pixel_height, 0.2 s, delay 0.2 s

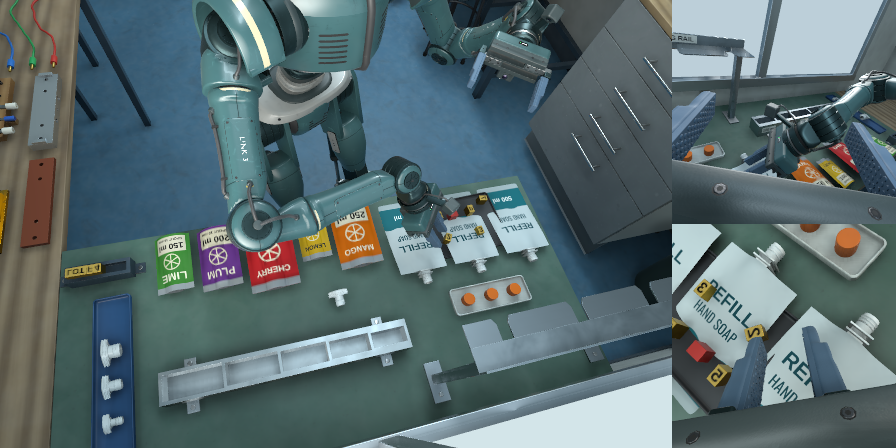R 298 802 366, 58 78 -25, -40 0 -92, 32. L 358 537 545, -41 7 -91, -91 -2 41, 110. Base. Camera 879, 7 90 43, 100 -8 0

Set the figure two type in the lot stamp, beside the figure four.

R446229059501489499500 L502091342 B500500500
